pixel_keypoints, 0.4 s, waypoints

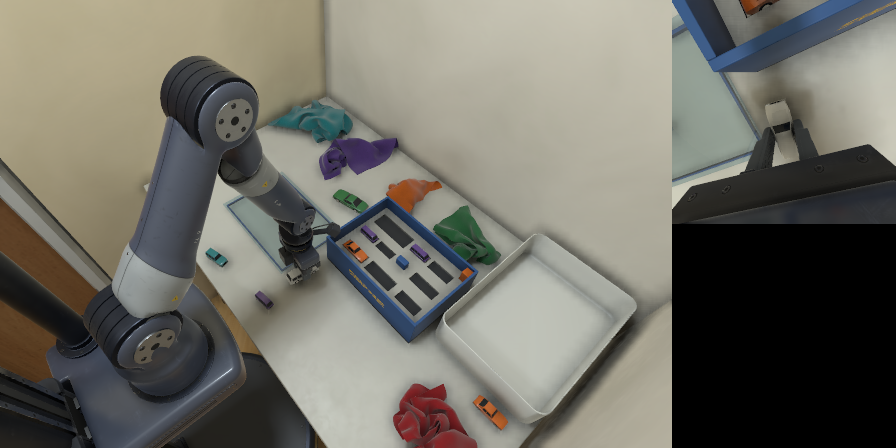R -84 114 984, 1 60 80, 55 66 -51, 29. Base. Camera 1690, -1 -60 -80

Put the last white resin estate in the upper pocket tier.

R484494410485536414486547426 B500500500
